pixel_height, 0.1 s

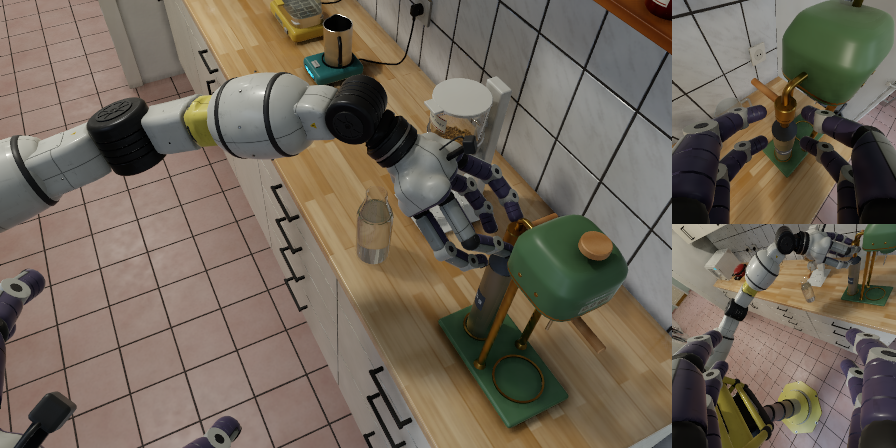R -221 512 221, 9 62 78, 78 44 -44, 202, tips 29 -117 235, 29 116 235, -29 116 235, -29 -116 235. L 276 791 614, 74 61 -29, -36 0 -93, 56, tips 30 40 234, 29 -41 235, -29 -42 234, -29 42 234. Camera 1116, -1 78 63, 100 1 0

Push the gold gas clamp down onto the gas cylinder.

R108383604 L498236325500500500482t500490500i500512500m500512500r500489500
